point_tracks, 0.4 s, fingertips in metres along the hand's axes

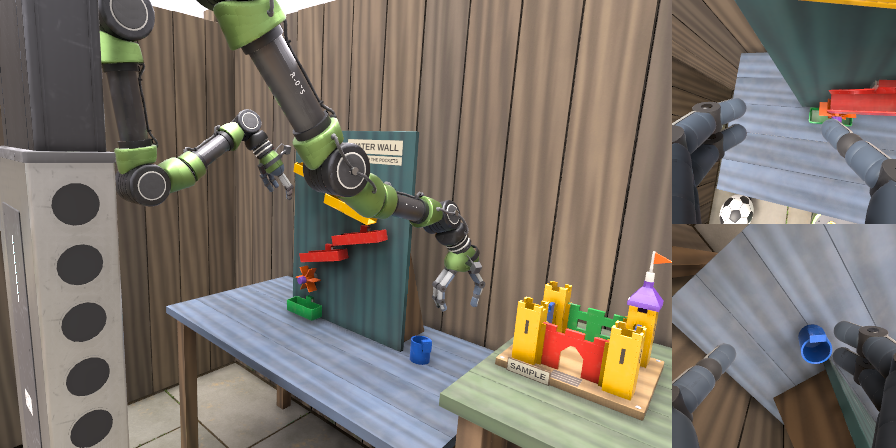R 315 202 1099, -4 98 18, -96 2 -27, 78, tips 0 -48 146, 12 47 147, -12 47 146. L -177 -107 1361, 16 66 73, 71 44 -55, 59, tips 0 39 145, 12 -38 147, -12 -38 147. Base. Camera 588, 4 -98 -18
0: (461.1, 256.3, 1.078)
1: (473.6, 300.1, 1.113)
2: (440.1, 302.6, 1.086)
3 thumb: (0.000, -0.048, 0.146)
4 index: (0.012, 0.047, 0.147)
5 middle: (-0.012, 0.047, 0.146)
10: (269.4, 160.7, 1.273)
11: (287.7, 194.5, 1.339)
12: (271.9, 184.7, 1.383)
13 thumb: (0.000, 0.039, 0.145)
14 index: (0.012, -0.038, 0.147)
15 middle: (-0.012, -0.038, 0.147)
base: (0.000, 0.000, 0.000)

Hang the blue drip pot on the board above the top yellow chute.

0: (461.4, 256.0, 1.078)
1: (473.9, 299.8, 1.113)
2: (440.1, 302.3, 1.086)
5 middle: (-0.012, 0.047, 0.147)
10: (269.3, 173.9, 1.280)
11: (287.5, 207.0, 1.346)
12: (271.7, 196.8, 1.390)
